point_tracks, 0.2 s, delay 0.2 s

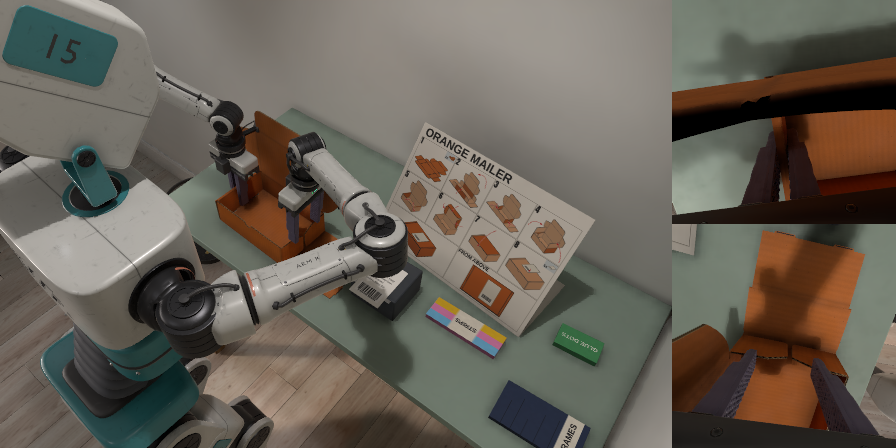R -74 7 1300, -7 59 80, -62 61 -50, 68. L -247 -68 1434, -1 66 75, 75 51 -43, 10. Base. Camera 1062, -1 -66 -76
0: (304.6, 193.6, 1.203)
1: (315.3, 214.6, 1.322)
2: (291.3, 237.4, 1.278)
10: (233.9, 163.0, 1.343)
11: (243.9, 199.8, 1.427)
12: (236.2, 194.3, 1.440)
base: (0.000, 0.000, 0.000)

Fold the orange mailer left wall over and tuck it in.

0: (305.2, 197.4, 1.218)
1: (315.2, 218.7, 1.336)
2: (291.4, 241.2, 1.290)
10: (235.0, 165.6, 1.350)
11: (243.9, 201.9, 1.435)
12: (236.6, 196.5, 1.447)
